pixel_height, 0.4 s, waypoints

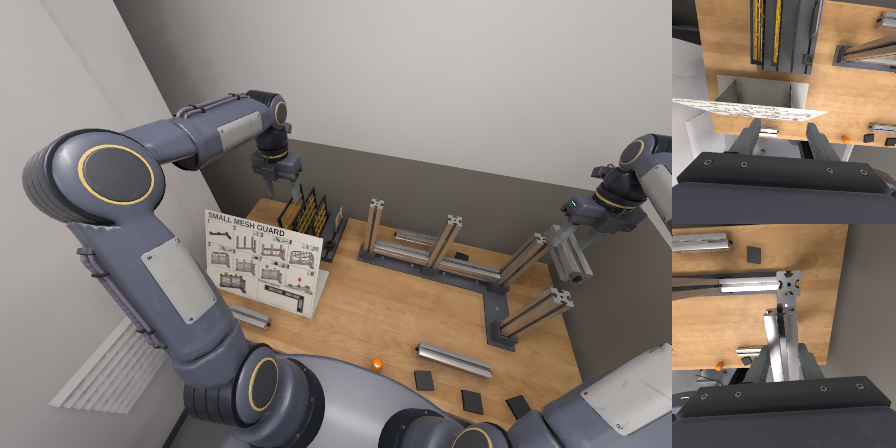R 553 460 343, -3 100 -9, 97 0 -26, 39. L -143 438 494, 0 100 0, 95 0 -30, 65. Base. Camera 839, 0 75 66, 100 0 0

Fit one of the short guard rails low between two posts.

R533273226500506500461 L283193402500500500500 B500500500
